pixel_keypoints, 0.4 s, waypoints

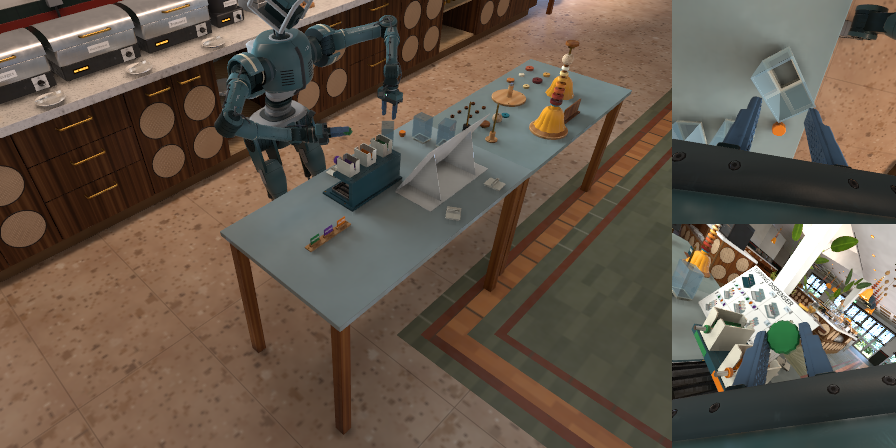R 41 -375 2081, 99 -9 -4, -6 -16 -99, 33. L 243 -501 2361, 2 75 66, -71 -46 54, 48. Base. Camera 1362, -2 -75 -66

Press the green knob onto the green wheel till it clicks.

R489376552516366540514360551 L553299500546332500557339500 B501500500
